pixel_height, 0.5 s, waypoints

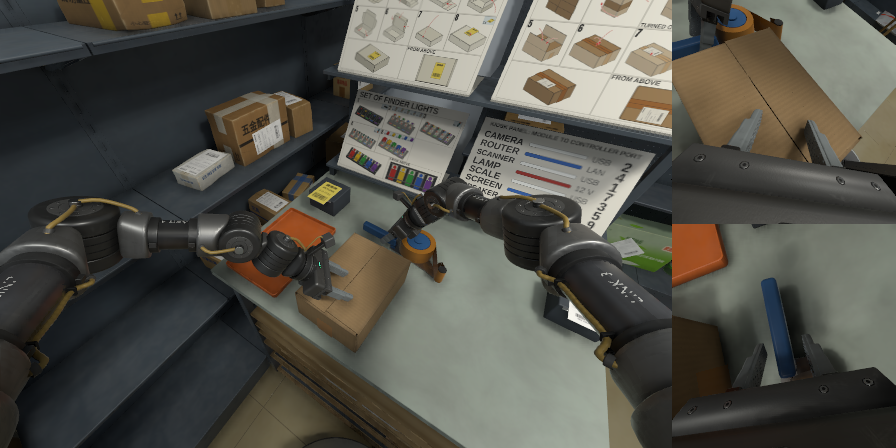R 177 657 606, -39 87 31, 63 0 77, 50. L 22 577 365, 71 70 9, 13 0 -99, 60. Base. Head 0 45. Camera 697, 0 71 71, 100 0 0

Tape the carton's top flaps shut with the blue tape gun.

R387238022500501500500 L343285113500500502501 B500500500
